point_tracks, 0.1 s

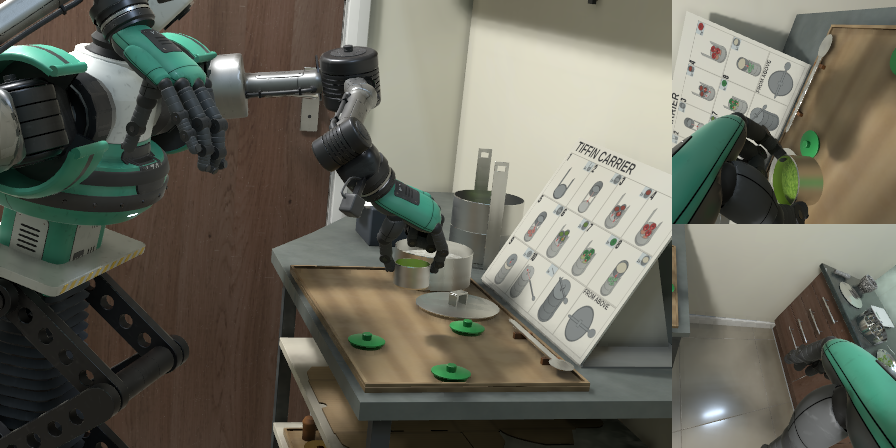R -180 -81 1238, -9 97 24, 88 19 -43, 96, tips 15 -12 123, 21 106 124, 4 106 125, -13 107 122, -28 104 102. L 111 58 1611, 0 78 62, -100 -4 5, 30, tips 15 -15 124, 15 -77 125, 6 -44 64, -10 -41 57, -22 -41 52. Base. Camera 535, 8 -97 -23
0: (178.2, 40.4, 1.210)
1: (129.5, 141.2, 1.263)
2: (215.8, 158.2, 1.214)
3: (0.015, -0.012, 0.123)
4: (0.021, 0.106, 0.124)
5: (0.004, 0.106, 0.125)
6: (-0.013, 0.107, 0.122)
7: (-0.028, 0.104, 0.102)
10: (415.9, 197.1, 1.537)
11: (394.6, 262.8, 1.613)
12: (429.5, 264.2, 1.610)
13: (0.015, -0.015, 0.124)
14: (0.015, -0.077, 0.125)
15: (0.006, -0.044, 0.064)
16: (-0.010, -0.041, 0.057)
17: (-0.022, -0.041, 0.052)
base: (0.000, 0.000, 0.000)

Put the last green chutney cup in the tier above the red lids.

0: (178.0, 40.7, 1.210)
1: (129.3, 141.5, 1.263)
2: (215.6, 158.5, 1.214)
10: (423.6, 184.4, 1.587)
11: (404.5, 248.4, 1.662)
12: (428.0, 249.1, 1.663)
13: (0.016, -0.031, 0.122)
14: (0.016, -0.062, 0.123)
16: (-0.010, -0.043, 0.056)
17: (-0.022, -0.042, 0.051)
